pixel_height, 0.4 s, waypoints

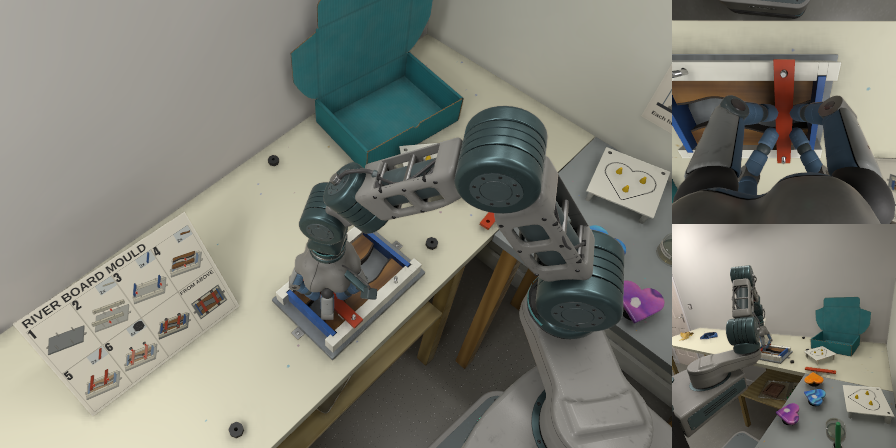R -22 996 511, -1 100 0, -100 -1 1, 29, tips 0 -24 155, 24 0 156, 0 24 156, -24 0 156. Base. Camera 1049, -1 83 56, 100 1 0

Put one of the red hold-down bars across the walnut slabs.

R328291059500500500521t500488501i511500501m500512501r489500501 B500500500
